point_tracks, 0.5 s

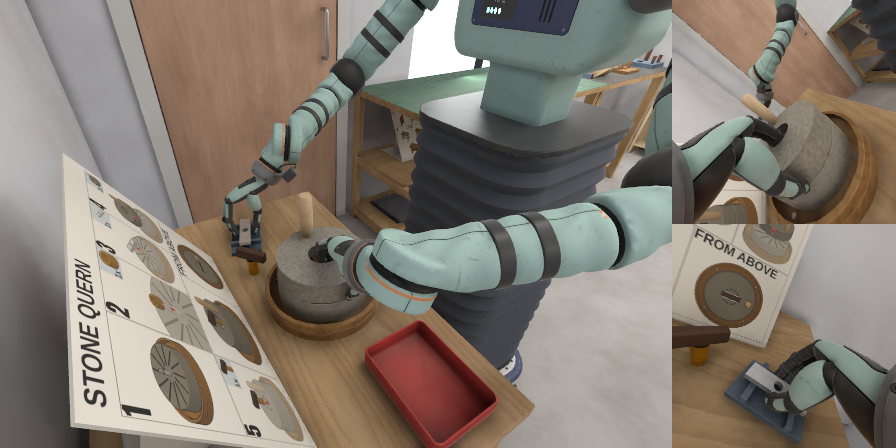R -194 12 727, 0 95 30, -98 6 -20, 20, tips 13 21 105, 18 53 106, 3 53 106. L 5 84 536, -16 63 76, 50 72 -49, 53, tips 13 -8 105, 18 -73 106, 4 -75 105. Base. Camera 1262, 1 -81 -58
0: (238.2, 172.1, 0.691)
1: (252.6, 228.3, 0.731)
2: (233.0, 229.5, 0.723)
3: (0.013, 0.021, 0.105)
4: (0.018, 0.053, 0.106)
5: (0.003, 0.053, 0.106)
10: (353.3, 229.2, 0.445)
11: (350.0, 296.1, 0.518)
12: (326.6, 258.9, 0.554)
13: (0.013, -0.008, 0.105)
14: (0.018, -0.073, 0.106)
15: (0.004, -0.075, 0.105)
base: (0.000, 0.000, 0.000)

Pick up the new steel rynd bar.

0: (237.6, 169.4, 0.687)
1: (247.8, 226.3, 0.725)
2: (236.8, 227.0, 0.721)
3: (0.014, 0.037, 0.100)
4: (0.017, 0.044, 0.103)
5: (0.003, 0.047, 0.104)
10: (353.4, 217.9, 0.435)
11: (346.7, 282.6, 0.512)
12: (329.0, 255.0, 0.539)
13: (0.016, -0.044, 0.095)
14: (0.017, -0.048, 0.101)
15: (0.004, -0.058, 0.102)
